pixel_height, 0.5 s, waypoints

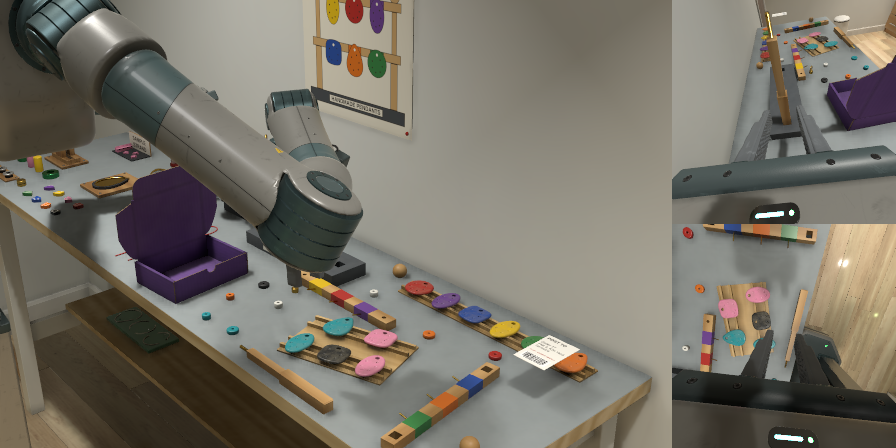R -61 637 1273, 5 99 -10, -72 -3 -69, 36. L -200 698 1864, 56 50 -66, -76 0 -64, 42. Base. Camera 826, -1 40 92, 100 2 0

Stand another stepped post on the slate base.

R287358050489507485500 L252180126500500500500 B500500500
